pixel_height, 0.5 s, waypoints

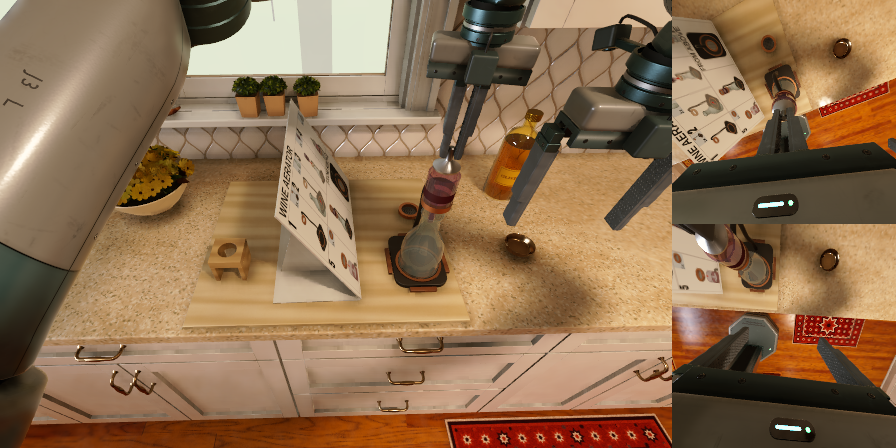R 310 302 306, 0 100 0, 100 0 -6, 128. L 191 291 454, 0 100 0, 97 0 -23, 12. Base. Camera 626, 0 72 69, 100 0 0

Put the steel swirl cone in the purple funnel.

R563215324 L443173286500500500489 B500500500
